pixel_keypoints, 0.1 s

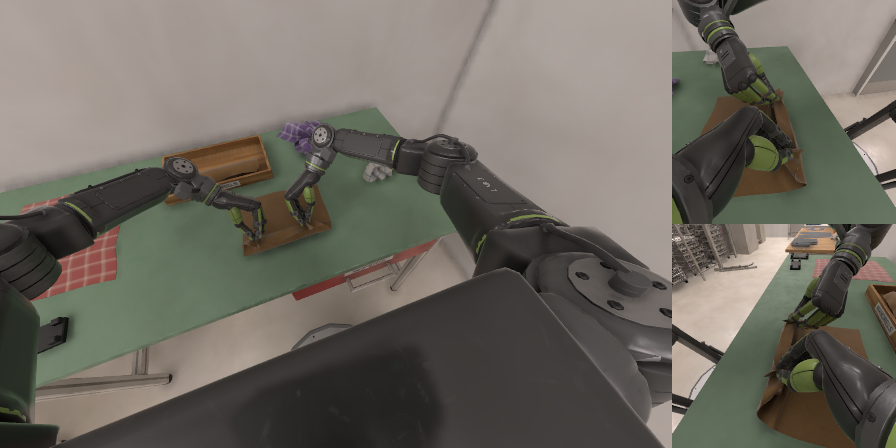R -83 -10 626, 19 90 39, -96 24 -11, 0, tips 14 45 123, 19 56 126, 2 49 127, -13 47 122, -27 49 109. L -212 30 600, 24 89 39, -90 35 -25, 0, tips 14 -39 125, 21 -50 126, 2 -47 126, -12 -47 121, -28 -49 110. Base. Head -20 58. Camera 1428, 0 -53 -85

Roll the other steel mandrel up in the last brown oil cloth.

R458429524472491511466494511t505526486i500480491m503489494r500500500l500500500 L403452526417516513424512513t504469485i498518492m503510495r500500500l500500500 B500500500
